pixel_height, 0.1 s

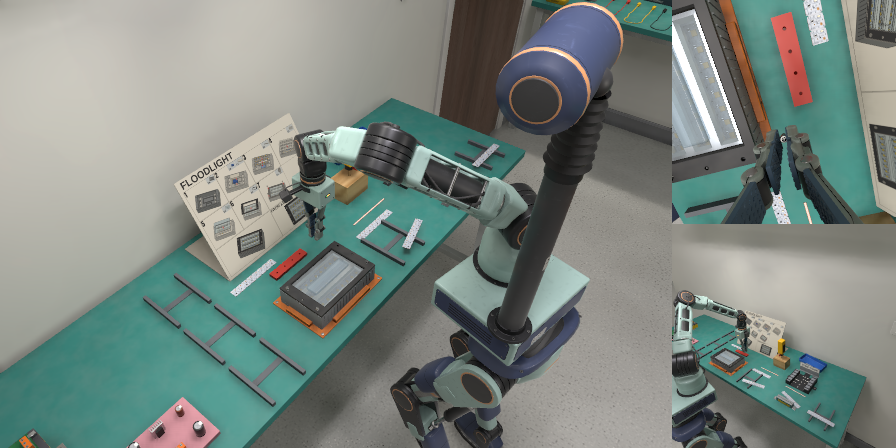R -68 1018 1039, 0 100 -1, -77 0 64, 8. Base. Camera 1112, -1 69 72, 100 1 0

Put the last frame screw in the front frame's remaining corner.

R331232102500500500497 B500500500
